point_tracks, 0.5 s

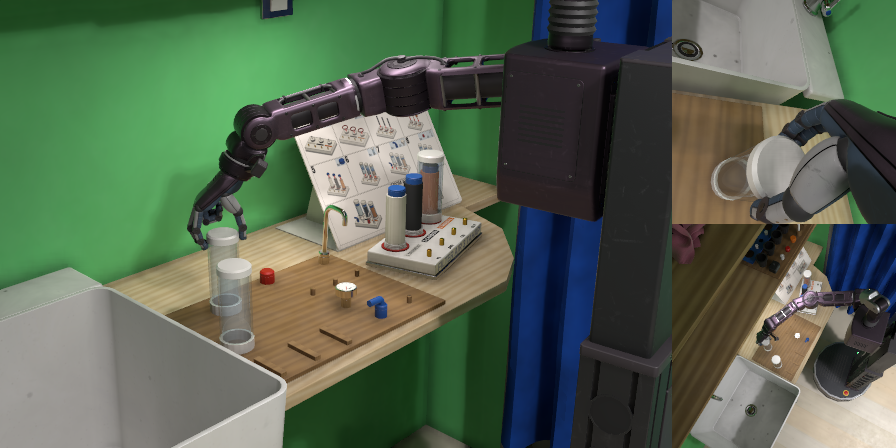R -195 24 1560, 17 91 38, -98 21 -5, 53, tips 12 5 105, 20 70 105, 5 70 105, -8 34 55, -17 33 50. Base. Camera 733, 0 -93 -36
0: (204.9, 172.1, 1.515)
1: (241.7, 232.8, 1.562)
2: (200.0, 241.7, 1.558)
3: (0.012, 0.005, 0.105)
4: (0.020, 0.070, 0.105)
5: (0.005, 0.070, 0.105)
6: (-0.008, 0.034, 0.055)
7: (-0.017, 0.033, 0.050)
base: (0.000, 0.000, 0.000)

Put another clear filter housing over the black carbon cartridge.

0: (206.9, 154.9, 1.507)
1: (238.7, 217.5, 1.555)
2: (207.2, 224.3, 1.551)
3: (0.014, 0.027, 0.103)
4: (0.019, 0.059, 0.104)
5: (0.005, 0.061, 0.103)
6: (-0.008, 0.034, 0.051)
7: (-0.018, 0.033, 0.046)
